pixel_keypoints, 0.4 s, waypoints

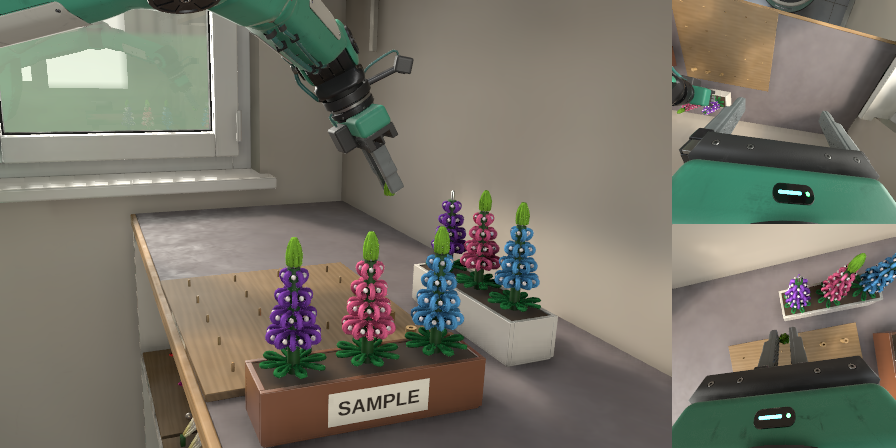R 80 -62 924, 45 81 38, 35 23 -91, 16. L -127 -343 1043, -2 97 25, -39 -24 89, 110. Base. Camera 358, 2 -97 -25

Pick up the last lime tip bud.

R567306480598413474604416489 L423108500 B500500500
